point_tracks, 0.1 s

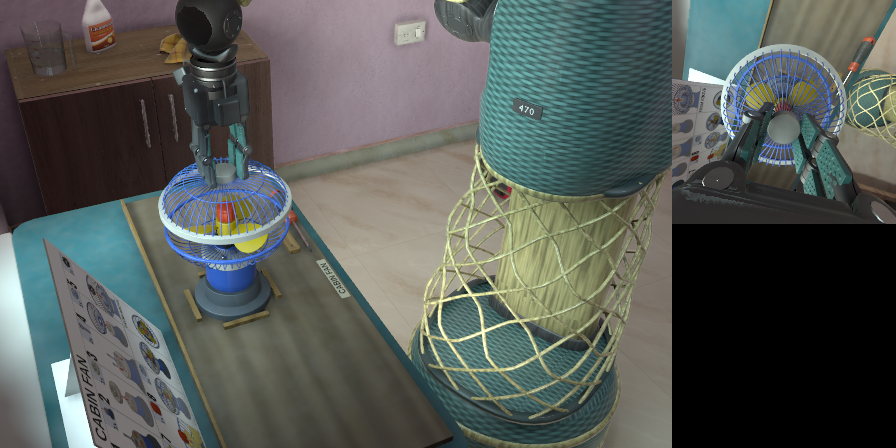R -170 -87 1114, -1 80 60, 87 -29 40, 37. Camera 864, 2 -81 -59
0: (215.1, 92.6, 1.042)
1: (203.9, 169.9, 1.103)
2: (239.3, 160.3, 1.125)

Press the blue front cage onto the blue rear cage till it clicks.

0: (216.5, 104.8, 1.054)
1: (216.5, 177.7, 1.121)
2: (229.5, 174.1, 1.130)
